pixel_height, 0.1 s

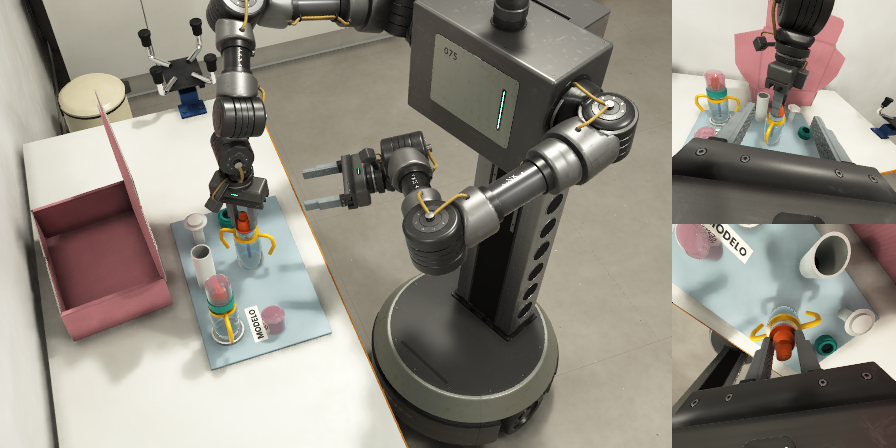R -222 1223 1084, 0 100 0, -97 0 25, 30. L -80 1140 1095, -98 17 -6, -6 0 100, 78. Base. Camera 1366, -2 75 66, 100 2 0

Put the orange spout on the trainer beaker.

R243220143500500500513 L309188226 B500500500
